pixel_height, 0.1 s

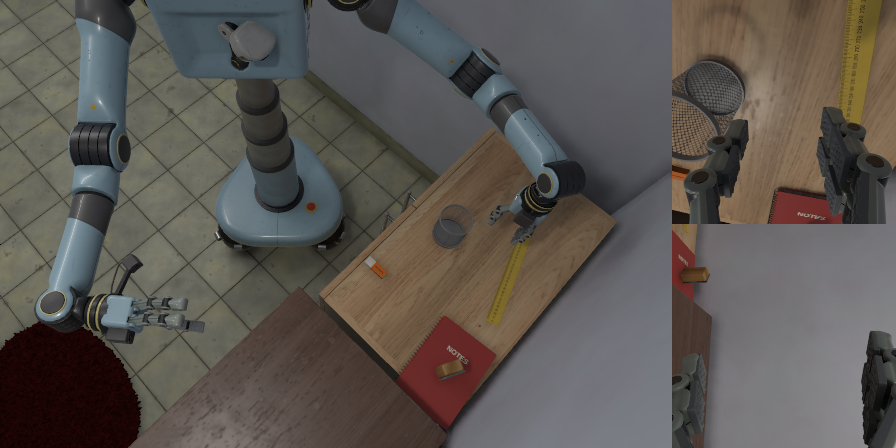R -234 809 156, 100 1 -8, 1 -100 0, 104. L 404 1016 413, -13 99 -3, 84 9 -54, 53. Camera 1139, 1 92 38, 100 -1 0

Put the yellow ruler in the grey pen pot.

R194320330500500500500 L519238101501493491492
